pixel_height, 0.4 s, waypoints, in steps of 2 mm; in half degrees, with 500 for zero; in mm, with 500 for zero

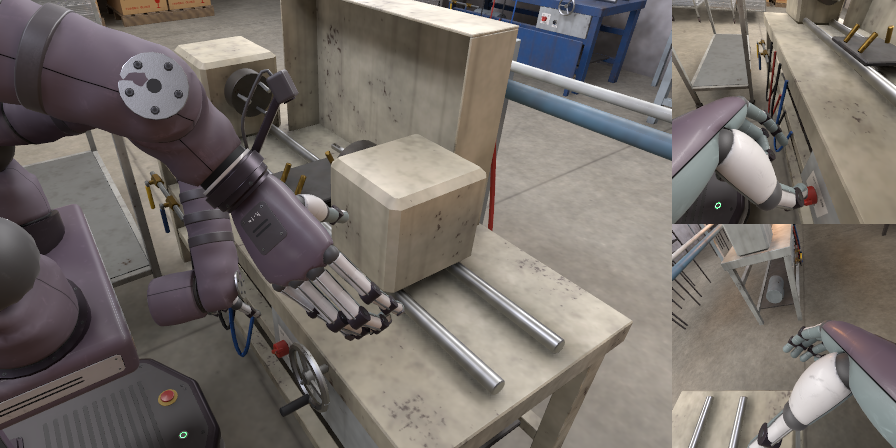R 28 330 405, 59 68 43, 36 25 -90, 114, tips 15 -24 137, 21 109 141, 4 109 141, -13 110 136, -28 111 118. L -185 686 702, 53 78 33, 61 -9 -79, 35, tips 15 -7 140, 15 -77 141, 7 -35 80, -9 -32 70, -22 -32 63. Camera 1301, 0 57 82, 100 0 0

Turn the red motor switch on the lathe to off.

R362258486 L252332260496509489501t500500500i500500500m500500500r500500500l500500500
